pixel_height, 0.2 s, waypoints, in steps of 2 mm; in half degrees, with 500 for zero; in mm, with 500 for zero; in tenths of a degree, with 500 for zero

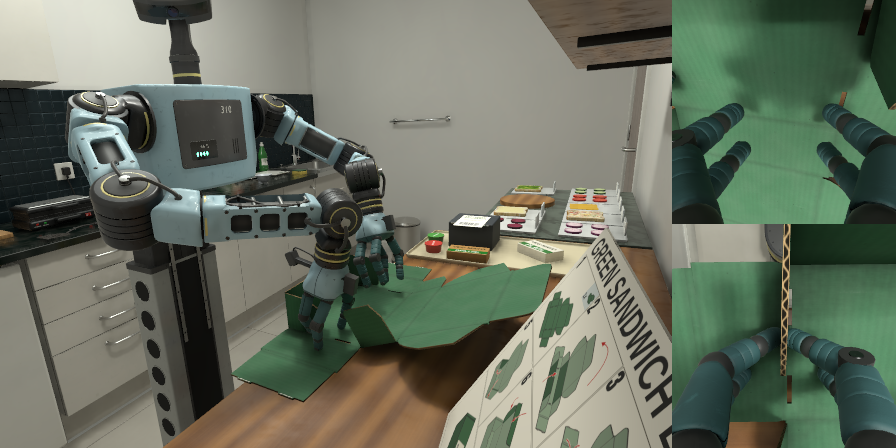R -47 365 667, -18 98 11, 52 0 85, 0, tips 19 -7 131, 19 7 130, -19 38 131, -19 -38 131. L 80 332 808, 14 92 -36, 56 23 80, 62, tips 19 39 131, 19 -40 131, -19 -38 131, -19 38 131. Base. Camera 1247, -2 25 97, 100 6 0

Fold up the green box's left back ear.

R321329439500500500500t500510496i500486493m500500500r500500500 L430261461438513515498t499499500i500502500m500500500r500499500 B500499500
